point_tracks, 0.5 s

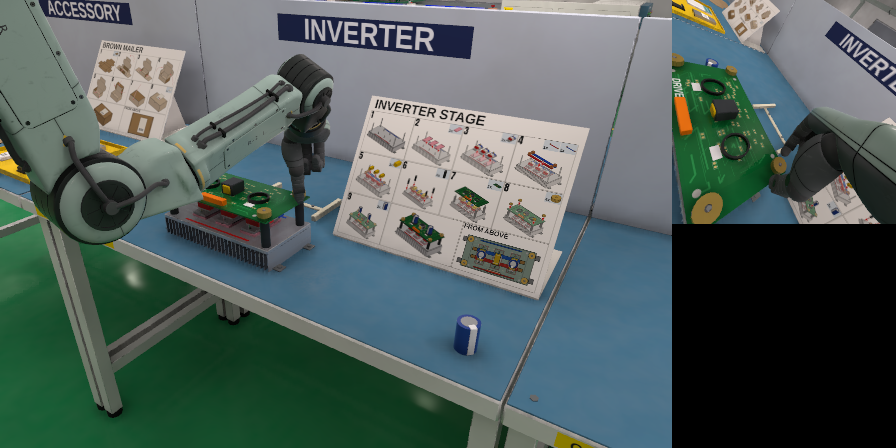R -71 -71 978, 0 86 50, -3 -50 86, 21, tips 19 28 149, 20 84 150, 8 52 89, -13 48 80. Base. Camera 517, 0 -89 -46
0: (296.2, 126.6, 0.918)
1: (298.2, 190.8, 0.961)
2: (298.9, 181.6, 0.996)
3: (0.019, 0.028, 0.149)
4: (0.020, 0.084, 0.150)
5: (0.008, 0.052, 0.089)
6: (-0.013, 0.048, 0.080)
base: (0.000, 0.000, 0.000)

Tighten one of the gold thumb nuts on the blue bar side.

0: (296.2, 126.8, 0.918)
1: (298.3, 189.6, 0.965)
2: (298.8, 183.0, 0.991)
3: (0.019, 0.036, 0.149)
4: (0.021, 0.075, 0.150)
5: (0.008, 0.053, 0.089)
